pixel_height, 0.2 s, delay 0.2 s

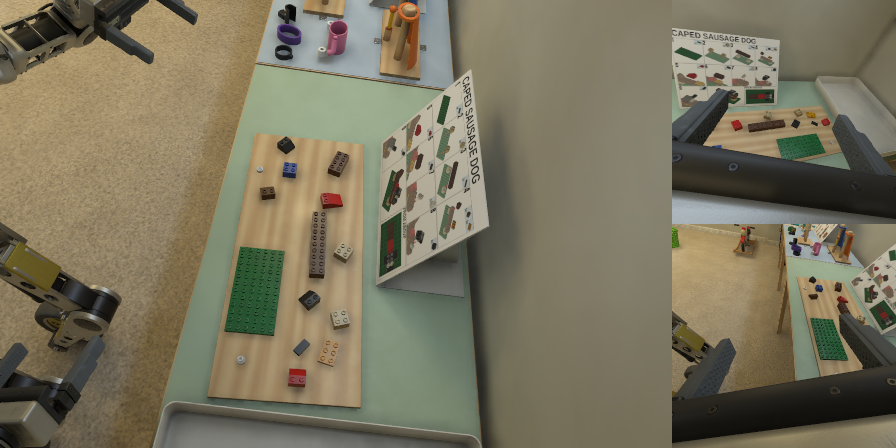R -293 664 233, 15 33 93, 93 -36 -2, 110. L -214 519 708, 87 30 -39, -41 0 -91, 110. Base. Camera 947, 9 82 57, 99 -11 0

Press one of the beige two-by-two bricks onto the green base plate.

B510500506
